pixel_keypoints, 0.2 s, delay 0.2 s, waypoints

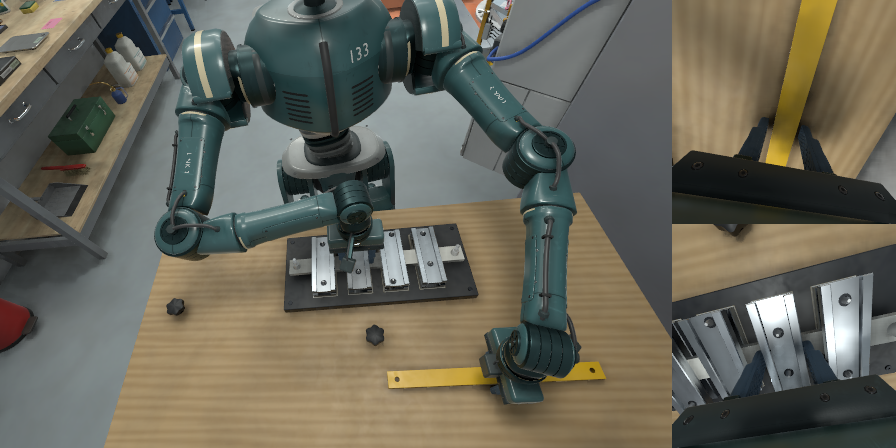R 49 79 726, 9 56 82, -99 9 5, 51. L 300 287 605, 10 56 82, 3 83 -56, 42. Base. Camera 1601, -9 -56 -82

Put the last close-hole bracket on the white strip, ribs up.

R518506502538548500503552501 L679703500658739511652706489 B499500500
